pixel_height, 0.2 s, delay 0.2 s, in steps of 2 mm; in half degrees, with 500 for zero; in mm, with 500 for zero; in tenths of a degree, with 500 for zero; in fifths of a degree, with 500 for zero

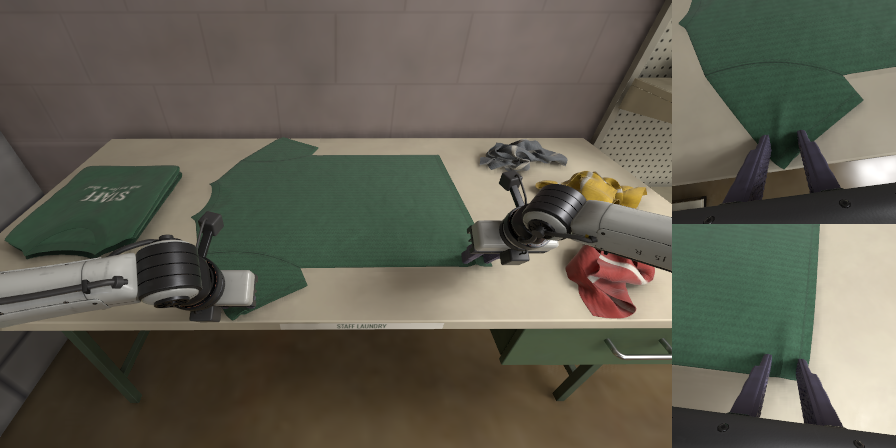R 299 497 486, 0 86 51, 100 0 0, 35. L -182 496 372, 1 87 50, 100 -1 0, 38. Base. Head 0 40. Camera 1335, 0 64 77, 100 0 0

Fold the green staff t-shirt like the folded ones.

R476258416499500500494 L236303416500500500494
